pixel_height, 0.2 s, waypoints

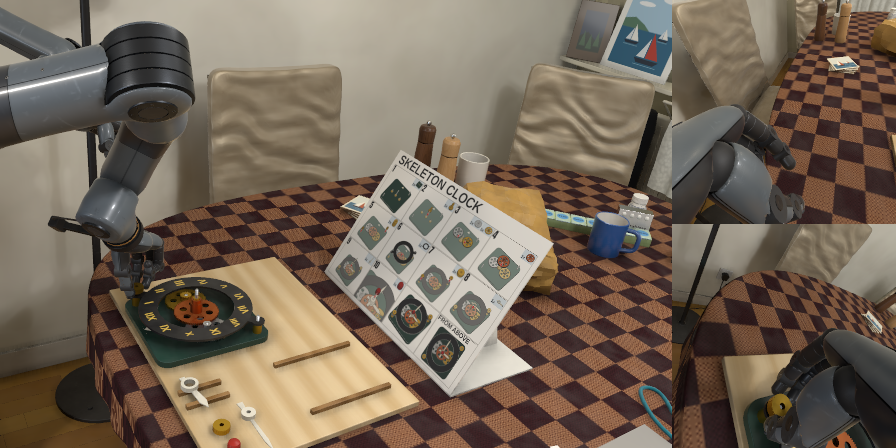R -281 670 1037, 2 100 0, 23 0 97, 20, tips 17 28 124, 25 65 125, 6 64 125, -13 40 67. L -366 561 1308, 45 84 -29, -40 -11 -91, 13, tips 16 -26 123, 25 -67 125, 6 -43 74, -13 -40 67. Base. Camera 736, 5 44 90, 99 -11 0

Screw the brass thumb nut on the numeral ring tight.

R134284066500507500484t500501500i500499500m500494500r500500500 L126165175500500500501t500500500i499500500m500500500r500500500 B500500500
